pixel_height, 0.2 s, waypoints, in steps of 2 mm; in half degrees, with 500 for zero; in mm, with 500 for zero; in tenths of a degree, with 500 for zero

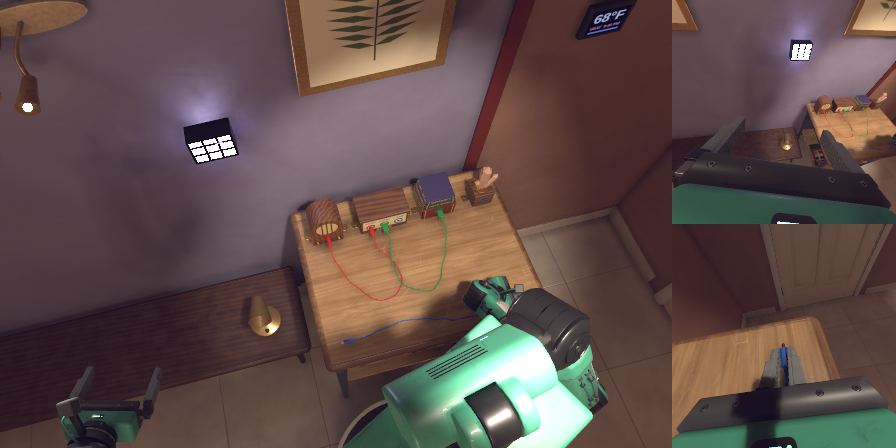R 497 1543 520, 77 61 19, 24 1 -97, 11. L -426 936 178, -4 53 85, 100 8 -1, 110. Base. Camera 2381, -4 89 45, 100 5 0

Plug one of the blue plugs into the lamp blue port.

R521294423500498500489 L122375722500500500500 B500500500
